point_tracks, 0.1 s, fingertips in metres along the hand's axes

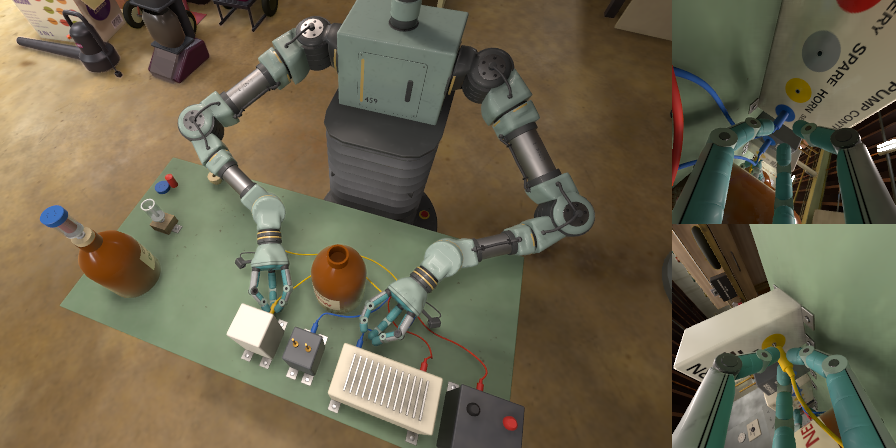R -149 196 816, 9 98 -20, 79 5 61, 9, tips 0 -14 146, 10 6 145, -10 7 146. L 80 242 763, -70 71 -7, 46 38 -80, 26, tips 0 20 147, 19 -11 147, -17 -10 146. Base. Camera 850, -3 -50 -86
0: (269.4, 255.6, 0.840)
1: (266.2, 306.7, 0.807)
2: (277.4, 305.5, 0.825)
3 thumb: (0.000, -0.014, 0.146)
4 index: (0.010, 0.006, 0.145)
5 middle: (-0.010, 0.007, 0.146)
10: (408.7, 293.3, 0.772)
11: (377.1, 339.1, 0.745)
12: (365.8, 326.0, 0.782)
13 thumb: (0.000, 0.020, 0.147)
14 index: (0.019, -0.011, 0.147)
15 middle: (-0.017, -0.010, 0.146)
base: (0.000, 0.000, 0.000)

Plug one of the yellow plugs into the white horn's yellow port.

0: (269.3, 255.8, 0.839)
1: (267.9, 306.8, 0.809)
2: (275.6, 306.0, 0.822)
3 thumb: (0.000, 0.001, 0.137)
4 index: (-0.008, -0.003, 0.134)
5 middle: (0.007, -0.003, 0.135)
10: (410.1, 291.8, 0.771)
11: (378.2, 337.4, 0.745)
12: (367.2, 324.8, 0.780)
14 index: (0.017, -0.010, 0.147)
15 middle: (-0.018, -0.011, 0.147)
